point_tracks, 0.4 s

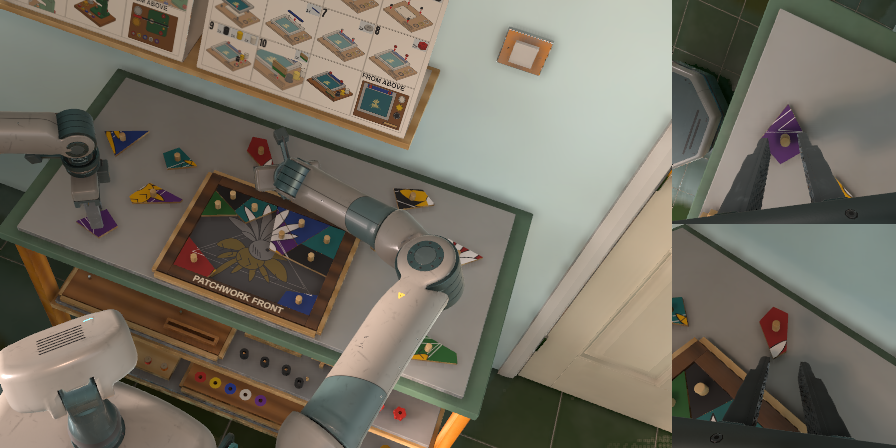R -127 -117 1714, -21 -14 97, 97 -12 20, 37. L -497 -21 1631, -10 55 83, -20 -83 52, 36. Base. Camera 1451, 10 -55 -83
0: (284.8, 173.7, 1.598)
1: (263.6, 170.6, 1.709)
2: (289.3, 167.8, 1.720)
10: (85.7, 178.4, 1.532)
11: (94.3, 202.0, 1.646)
12: (95.5, 224.1, 1.617)
base: (0.000, 0.000, 0.000)

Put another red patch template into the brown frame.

0: (261.5, 150.8, 1.653)
1: (248.2, 141.6, 1.765)
2: (273.5, 142.3, 1.772)
10: (85.3, 178.4, 1.532)
11: (94.0, 202.0, 1.646)
12: (95.2, 224.1, 1.617)
